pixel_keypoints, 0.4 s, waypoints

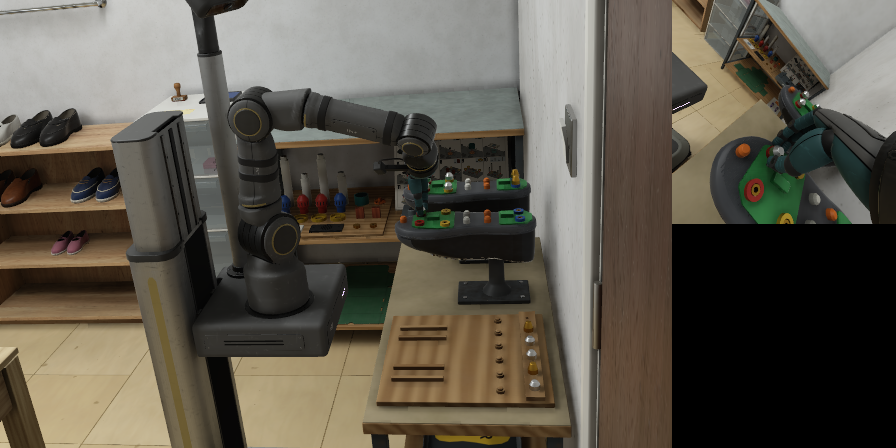R 174 -32 1617, 11 92 38, 17 -39 90, 14, tips 13 25 105, 20 51 106, 6 52 105. Base. Camera 790, -11 -92 -38

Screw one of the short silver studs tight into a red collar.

R579393500582479504584474496t501517494i498491497m499493498 B500500500
